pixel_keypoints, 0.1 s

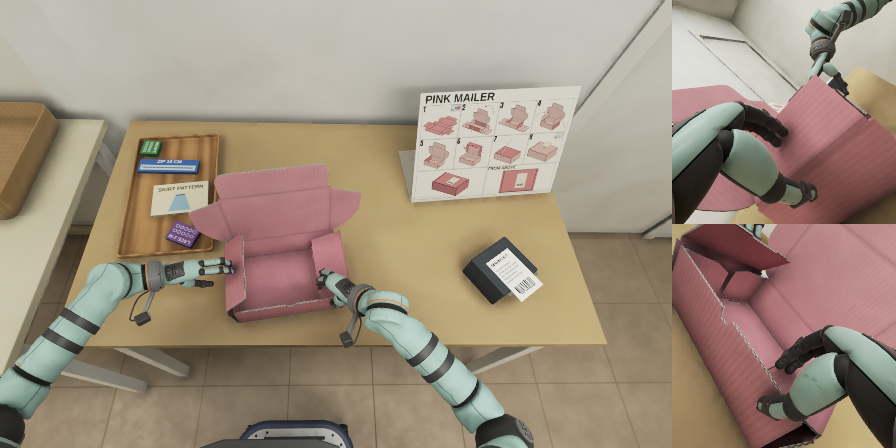R -19 161 857, -27 39 88, -55 -81 19, 36, tips 13 17 105, 18 63 105, 4 68 105. L -260 118 834, 56 24 79, -77 50 40, 57, tips 13 -6 104, 18 -77 105, 3 -73 105. Base. Camera 897, 4 -49 -87

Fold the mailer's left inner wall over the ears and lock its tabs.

R506583502497617502485590501t500501500i500500500m500497499 L348562516384586511405567516t500495500i500505501m500501500 B500500500
